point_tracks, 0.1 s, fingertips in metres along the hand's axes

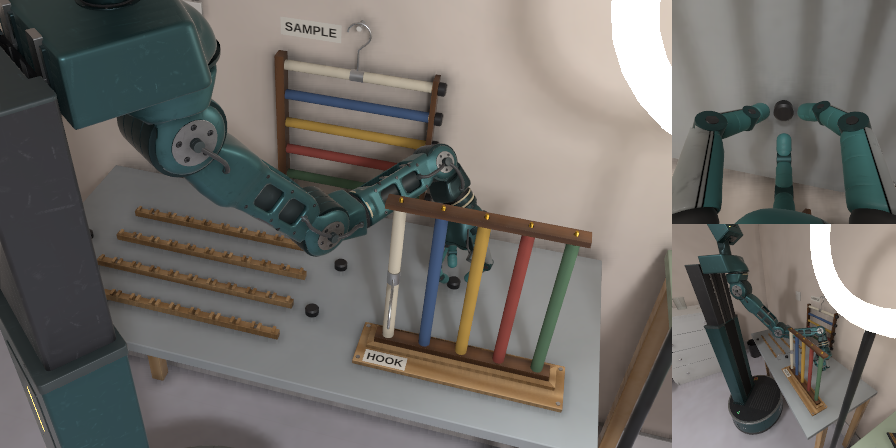R 230 91 1454, -2 76 65, -90 -30 32, 37, tips 0 -27 152, 23 13 152, -23 13 153. Base. Camera 1759, 2 -76 -64
0: (462.7, 222.7, 1.376)
1: (468.4, 274.9, 1.445)
2: (440.5, 265.3, 1.463)
3 thumb: (0.000, -0.027, 0.152)
4 index: (0.023, 0.013, 0.152)
5 middle: (-0.023, 0.013, 0.153)
base: (0.000, 0.000, 0.000)

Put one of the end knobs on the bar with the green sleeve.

0: (461.5, 229.8, 1.388)
1: (467.4, 281.3, 1.457)
2: (439.5, 271.7, 1.475)
5 middle: (-0.023, 0.013, 0.152)
